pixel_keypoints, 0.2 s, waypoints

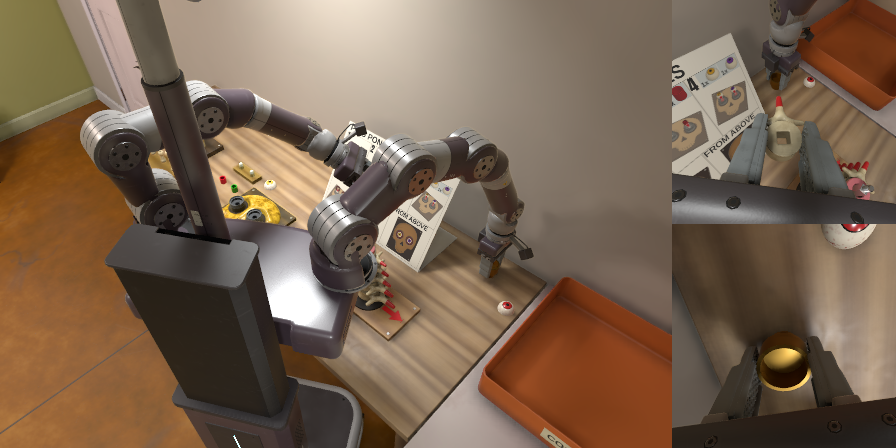R 417 115 1350, 5 70 71, -72 52 -46, 44. L 114 -94 1199, 82 50 28, -19 71 -68, 32. Base. Camera 1093, -5 -70 -71

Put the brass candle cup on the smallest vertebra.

R660517500658553498647570501 L506401500545449502547431498 B500500500
